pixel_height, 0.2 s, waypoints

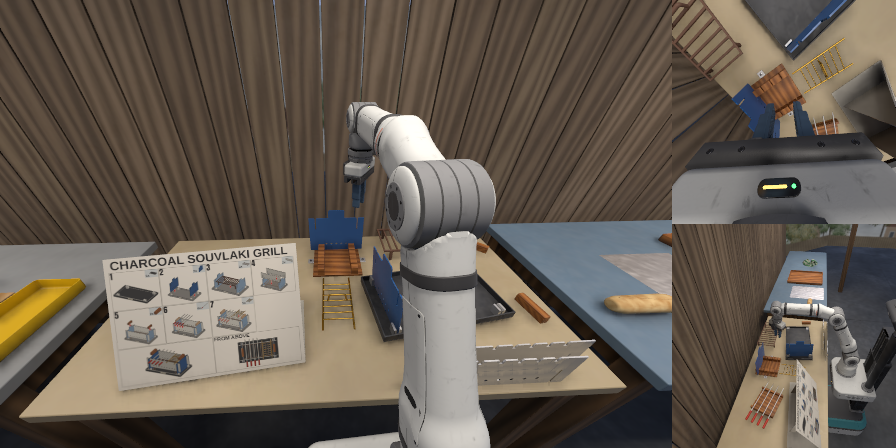R 67 300 598, 0 100 -1, -45 -1 -89, 26. Base. Camera 597, 0 54 84, 100 0 0

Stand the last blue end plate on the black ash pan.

R347199272501477501500 B500500500
